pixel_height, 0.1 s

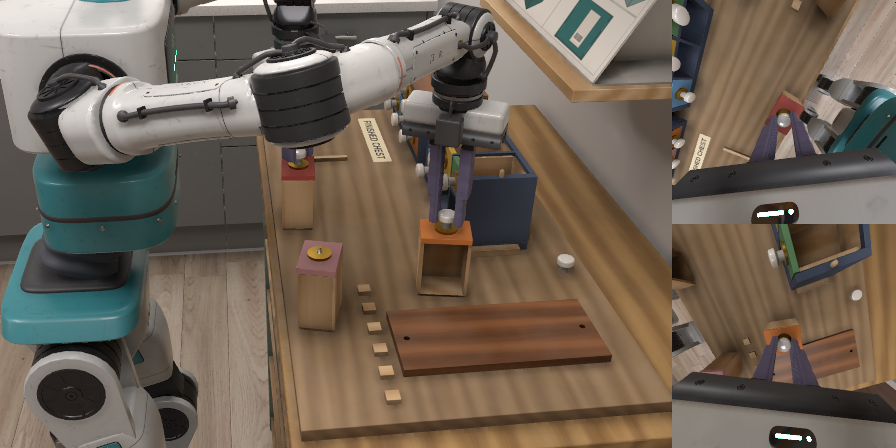R 163 581 1008, 1 100 1, 94 -1 -35, 23. L -51 579 1198, 1 100 -1, -74 0 -67, 24. Base. Camera 724, 1 51 86, 100 -2 0

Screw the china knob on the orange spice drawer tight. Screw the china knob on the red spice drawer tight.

R446220133499500501477 L297155134501551501476 B500500500
